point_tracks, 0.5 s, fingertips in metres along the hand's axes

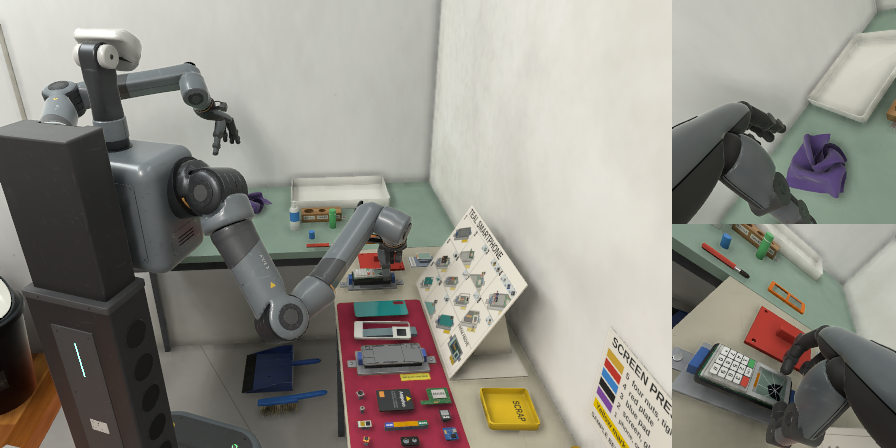R 134 129 1423, 1 89 45, 12 -44 89, 19, tips 17 21 108, 26 69 109, 6 45 63, -13 42 57. L -348 -247 1669, 2 89 45, -33 43 -84, 96, tips 17 13 122, 29 -106 123, 6 -107 125, -18 -107 121. Base. Camera 792, -2 -89 -45
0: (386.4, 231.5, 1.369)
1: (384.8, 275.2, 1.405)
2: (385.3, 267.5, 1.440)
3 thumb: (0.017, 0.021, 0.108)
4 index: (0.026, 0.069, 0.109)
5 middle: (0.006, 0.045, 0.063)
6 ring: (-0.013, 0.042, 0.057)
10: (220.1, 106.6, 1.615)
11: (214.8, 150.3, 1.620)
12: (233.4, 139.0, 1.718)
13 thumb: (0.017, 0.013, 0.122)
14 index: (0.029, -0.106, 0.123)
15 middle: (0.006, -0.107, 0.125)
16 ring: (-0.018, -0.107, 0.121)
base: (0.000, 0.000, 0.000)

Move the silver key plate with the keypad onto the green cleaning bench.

0: (385.9, 225.6, 1.361)
1: (384.3, 268.1, 1.404)
2: (384.7, 263.5, 1.425)
3 thumb: (0.019, 0.042, 0.100)
4 index: (0.024, 0.048, 0.098)
6 ring: (-0.013, 0.041, 0.057)
10: (220.0, 106.6, 1.616)
11: (214.8, 150.3, 1.621)
12: (233.4, 139.0, 1.718)
